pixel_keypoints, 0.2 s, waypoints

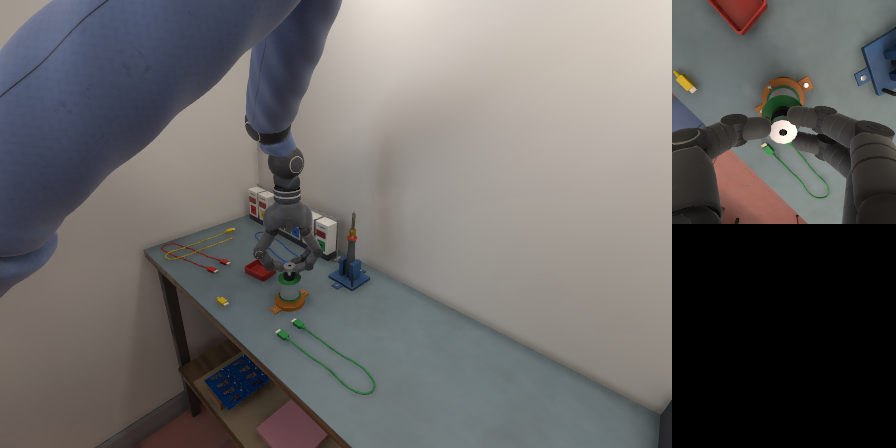R -113 109 835, -2 92 39, 98 -6 19, 18, tips 0 -24 158, 15 12 160, -15 20 160. Base. Camera 1354, 4 -89 -45

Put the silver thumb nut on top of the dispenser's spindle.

R452501503448569504458567501t500504498i500496498m500496498 B500500500
